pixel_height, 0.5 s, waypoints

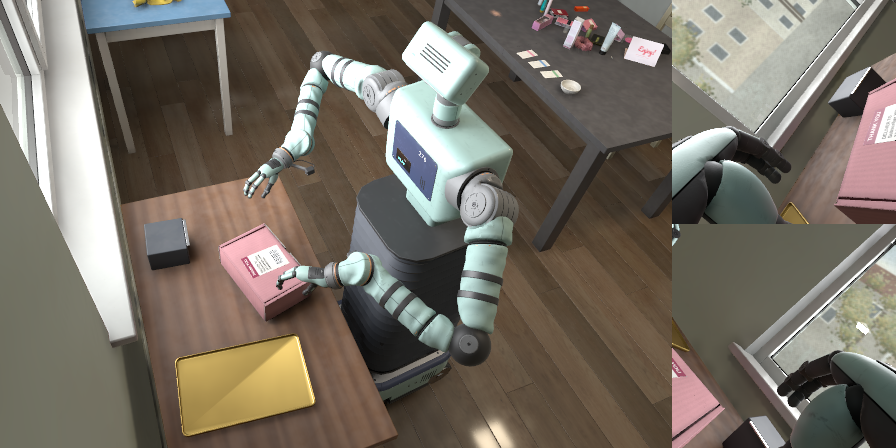R -136 1132 1081, -41 79 -45, -53 -61 -58, 56, tips 13 5 105, 18 73 105, 3 74 105. L -13 1131 764, -41 91 2, 91 41 -6, 54, tips 13 -6 105, 18 -73 106, 3 -73 105. Base. Camera 1302, 6 75 65, 100 -8 0

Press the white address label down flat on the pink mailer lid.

R253187174500500500504t500498500i500501500m500503500 L300291175500500500507t500504500i500497500m500497500 B500500500
